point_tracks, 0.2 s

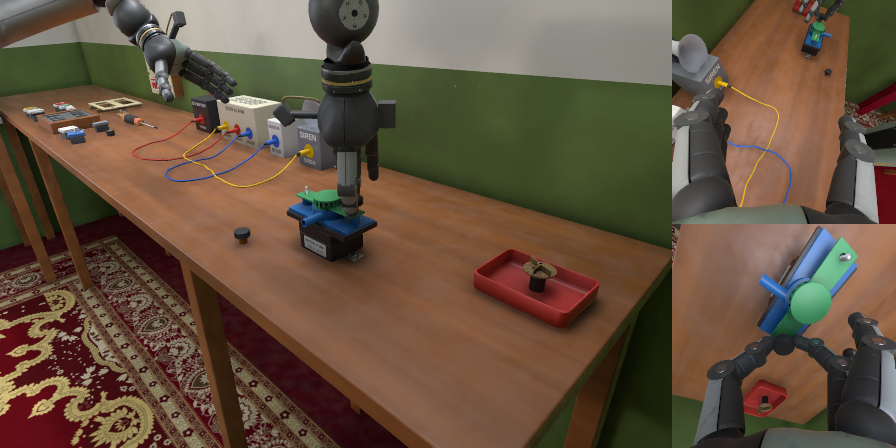R 23 -36 608, 6 85 53, 14 -53 83, 20, tips 0 -20 145, 23 78 145, 0 17 146, -23 80 144. L -277 -268 899, 66 72 -20, -56 31 -77, 126, tips 0 76 145, 23 -74 147, 0 -74 147, -23 -74 147. Base. Camera 335, -5 -90 -44
0: (347.6, 110.5, 0.544)
1: (350.1, 203.6, 0.591)
2: (353.2, 189.6, 0.624)
3: (0.000, -0.020, 0.145)
4: (0.023, 0.078, 0.145)
5: (0.000, 0.017, 0.146)
6: (-0.023, 0.080, 0.144)
10: (163.2, 52.2, 0.923)
11: (167.1, 93.6, 0.843)
12: (225.1, 88.1, 0.955)
13: (0.000, 0.076, 0.145)
14: (0.023, -0.074, 0.147)
15: (0.000, -0.074, 0.147)
16: (-0.023, -0.074, 0.147)
base: (0.000, 0.000, 0.000)

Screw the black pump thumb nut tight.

0: (346.1, 109.7, 0.546)
1: (349.3, 200.0, 0.599)
2: (357.5, 191.6, 0.617)
3: (0.000, -0.016, 0.144)
4: (0.023, 0.077, 0.145)
5: (0.000, 0.013, 0.145)
6: (-0.023, 0.080, 0.145)
10: (163.4, 52.2, 0.922)
11: (167.4, 93.7, 0.843)
12: (225.3, 88.2, 0.955)
